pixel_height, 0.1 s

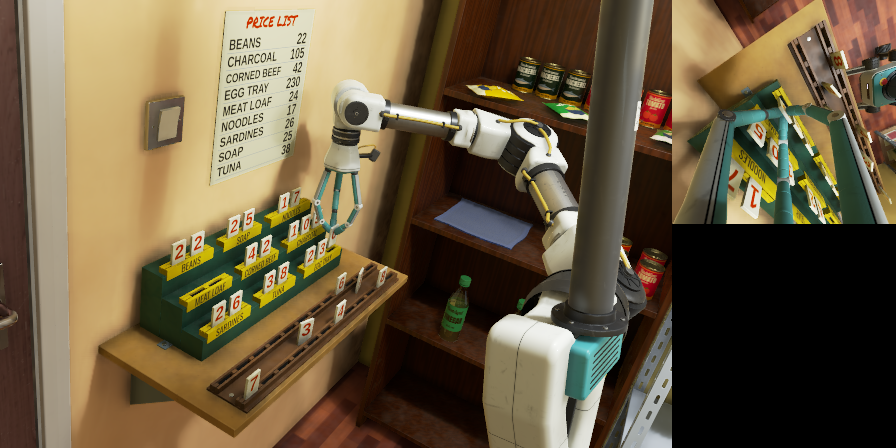R 97 603 1244, 4 100 -3, -1 -3 -100, 2, tips 0 -8 198, 9 4 199, -5 1 198. Base. Camera 711, 7 43 90, 99 -17 0

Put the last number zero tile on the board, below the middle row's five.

R332228107498501500501t500510496i482491492m515493493 B500500500
